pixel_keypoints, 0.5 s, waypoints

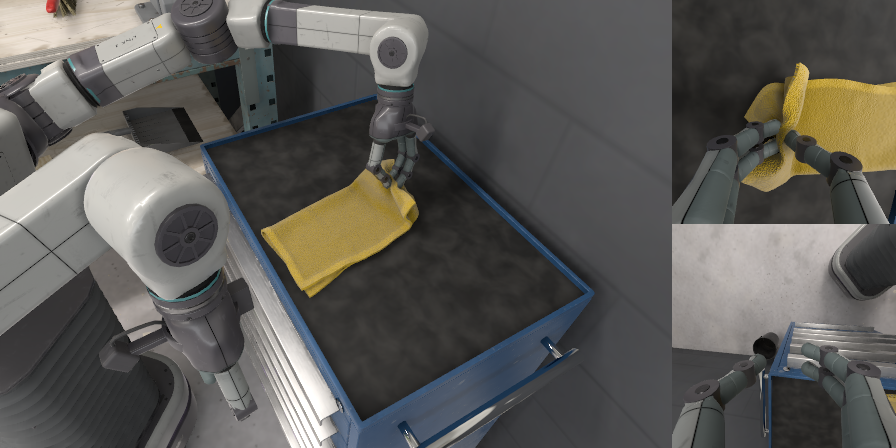R -112 169 482, 5 75 66, -56 -53 64, 38, tips 0 -28 145, 12 27 147, -12 27 147. L 101 -82 851, 2 82 57, -81 35 -48, 2, tips 0 8 144, 12 -11 146, -12 -10 145. Camera 1605, 3 -67 -74

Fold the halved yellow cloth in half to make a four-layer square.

R366633501405775497382708503t500500500i500500500m500500500 L555338490548433493555428490t500495498i500505498m500504499
